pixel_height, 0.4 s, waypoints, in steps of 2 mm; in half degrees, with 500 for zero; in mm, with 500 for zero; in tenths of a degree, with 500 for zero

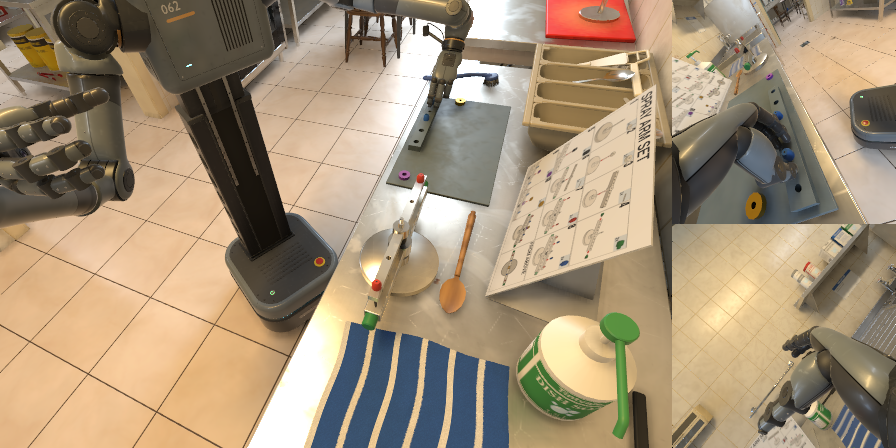R -269 180 310, 94 -11 32, 30 -18 -94, 96, tips 17 -13 122, 29 106 123, 6 107 125, -18 107 121. L 250 626 1011, -9 100 3, 29 0 96, 31, tips 16 -23 123, 26 -71 124, 6 -71 124, -13 -40 66. Base. Camera 1529, -7 76 64, 100 9 0

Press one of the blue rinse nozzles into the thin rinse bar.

R081115675t500500500 L433098452500500500488t501494500i500505500m500507500r500500500 B500500500
